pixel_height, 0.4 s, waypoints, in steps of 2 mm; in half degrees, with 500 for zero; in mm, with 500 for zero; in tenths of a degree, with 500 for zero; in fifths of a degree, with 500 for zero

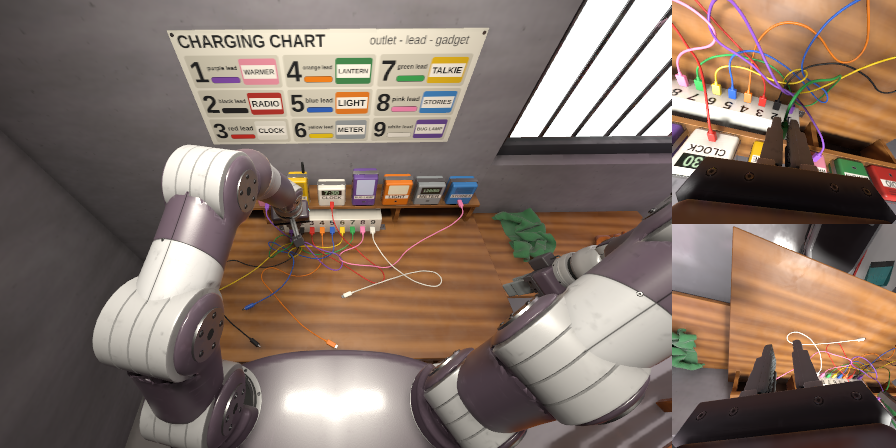R 415 594 280, -21 95 24, -87 -7 -48, 26. L -125 648 506, -5 93 36, -99 0 -13, 11. Base. Head 0 52. Camera 1621, 0 79 62, 100 0 0

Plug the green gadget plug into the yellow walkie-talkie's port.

R515285513500500500500 L298212480501514500490 B500500500
